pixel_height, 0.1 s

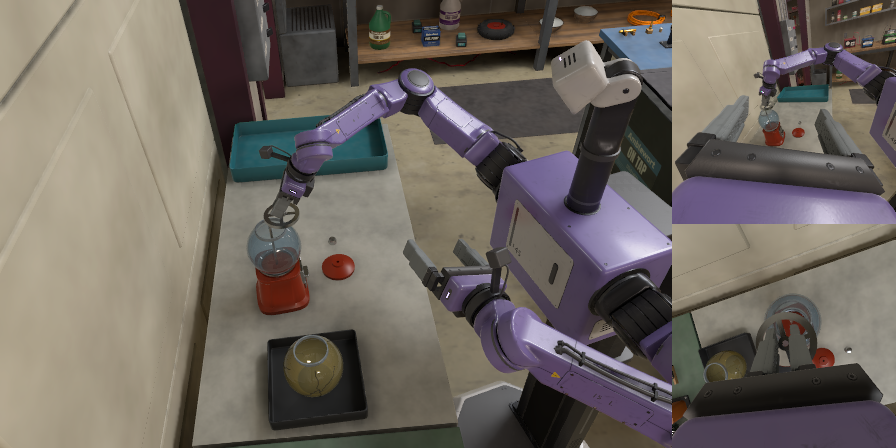R -195 882 998, -49 87 3, 7 0 100, 19. L 127 663 629, -39 7 92, 86 38 34, 94. Base. Camera 1222, -4 69 73, 100 6 0

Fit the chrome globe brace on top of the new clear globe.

R265208330500506501481 L436249559 B500500500
